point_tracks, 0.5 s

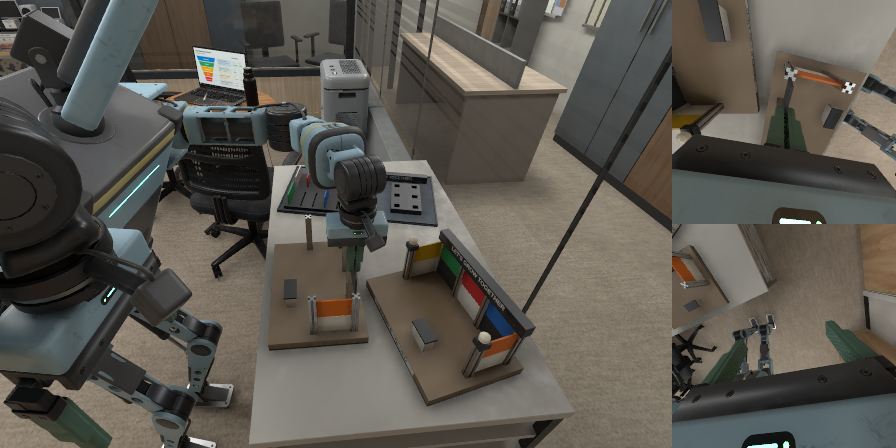R -188 130 320, 0 77 64, -9 64 -77, 110. L 37 84 714, -1 78 63, -100 4 -7, 3. Base. Camera 699, 1 -77 -63
0: (67.9, 277.2, 0.243)
1: (164.4, 306.2, 0.369)
2: (87.0, 443.3, 0.270)
10: (355.9, 217.8, 0.639)
11: (347.4, 264.0, 0.713)
12: (358.4, 263.5, 0.715)
base: (0.000, 0.000, 0.000)

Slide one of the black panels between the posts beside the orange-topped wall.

0: (67.8, 277.1, 0.243)
1: (164.4, 306.2, 0.369)
2: (86.9, 443.2, 0.270)
10: (355.0, 232.9, 0.662)
11: (347.5, 276.1, 0.737)
12: (356.8, 275.6, 0.738)
